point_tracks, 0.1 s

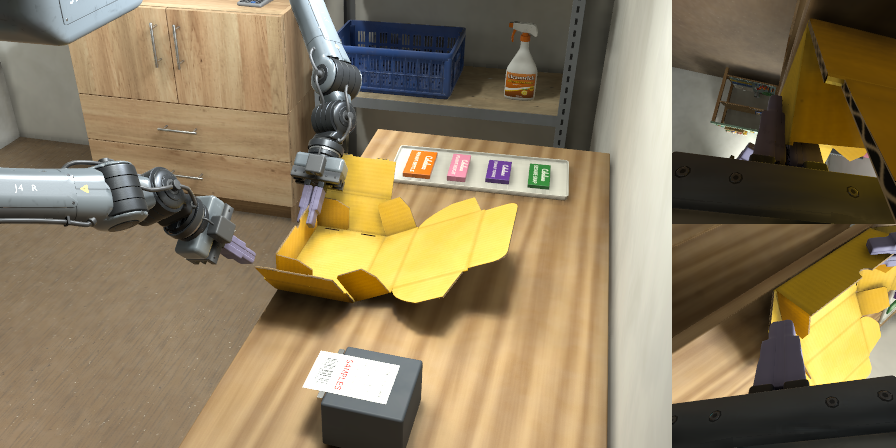R -149 52 1237, 54 44 72, 23 -90 37, 0. L -54 -9 1425, -24 93 -26, 95 18 -24, 7. Base. Camera 784, -2 -85 -52
0: (193.2, 222.6, 1.151)
1: (241.3, 260.4, 1.234)
2: (244.6, 249.2, 1.241)
10: (321.8, 159.7, 1.456)
11: (312.7, 219.6, 1.422)
12: (299.1, 217.0, 1.428)
base: (0.000, 0.000, 0.000)

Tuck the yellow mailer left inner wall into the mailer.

0: (204.8, 205.9, 1.170)
1: (250.8, 263.0, 1.225)
2: (261.5, 232.2, 1.256)
10: (321.9, 159.5, 1.456)
11: (310.9, 219.3, 1.424)
12: (300.8, 217.3, 1.428)
